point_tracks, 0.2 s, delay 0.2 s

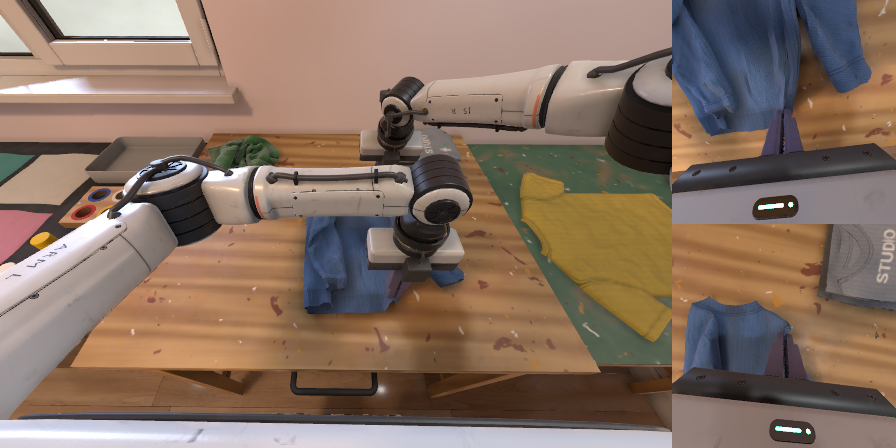R 117 -122 659, 0 33 94, 100 1 -1, 4. L 112 128 469, 0 64 77, 100 1 -1, 3. Base. Camera 1305, 0 -63 -77
0: (387.0, 151.1, 0.546)
1: (373.7, 178.1, 0.659)
2: (382.6, 178.2, 0.659)
10: (407.0, 255.9, 0.377)
11: (398.9, 289.2, 0.469)
12: (386.9, 289.1, 0.469)
base: (0.000, 0.000, 0.000)

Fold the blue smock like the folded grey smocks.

0: (370.2, 146.4, 0.537)
1: (360.3, 174.6, 0.650)
2: (368.1, 174.7, 0.650)
10: (396.1, 254.2, 0.371)
11: (389.9, 288.3, 0.463)
12: (378.0, 288.2, 0.463)
